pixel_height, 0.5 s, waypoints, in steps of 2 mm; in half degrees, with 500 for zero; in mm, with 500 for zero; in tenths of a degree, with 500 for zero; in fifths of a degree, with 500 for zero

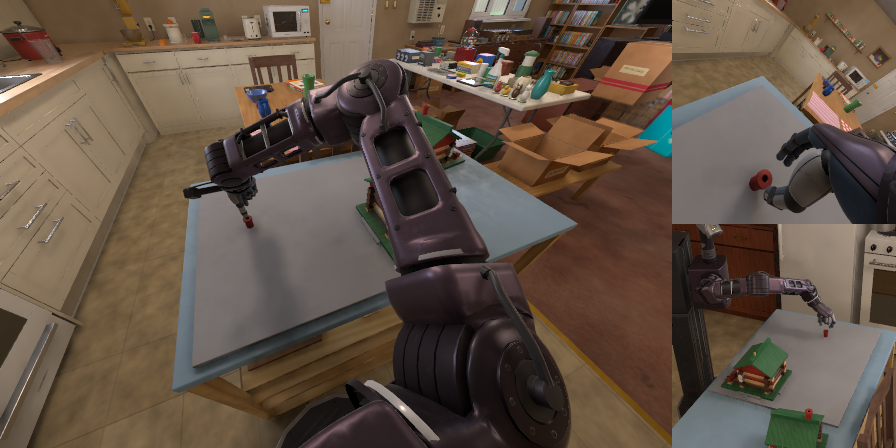R -237 382 432, 0 100 -1, -37 1 93, 33, tips 13 17 105, 20 62 105, 6 63 105, -8 34 55, -18 33 50. Base. Head -42 45. Camera 1280, 0 71 70, 100 0 0

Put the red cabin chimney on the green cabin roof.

R247219427501500500499t500500500r500500500l500500500 B500500500 E500500
